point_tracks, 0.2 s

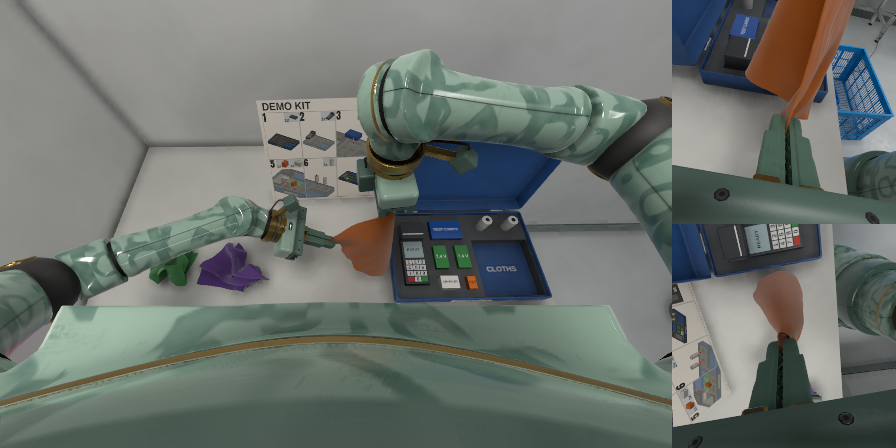R 81 -28 446, 7 44 90, 8 89 -45, 2. L -16 42 612, 85 27 46, -4 89 -45, 2. Base. Head 0 63. Camera 740, 0 -45 -89
0: (391.6, 159.8, 0.338)
1: (382.0, 200.7, 0.450)
2: (384.1, 211.9, 0.441)
10: (279.2, 227.6, 0.557)
11: (327.7, 245.5, 0.607)
12: (328.2, 236.8, 0.617)
base: (0.000, 0.000, 0.000)
head: (-0.001, 1.100)

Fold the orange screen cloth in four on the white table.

0: (400.4, 166.6, 0.343)
1: (382.2, 205.9, 0.455)
2: (383.9, 216.3, 0.446)
10: (267.0, 226.4, 0.531)
11: (315.2, 246.0, 0.594)
12: (315.6, 237.8, 0.603)
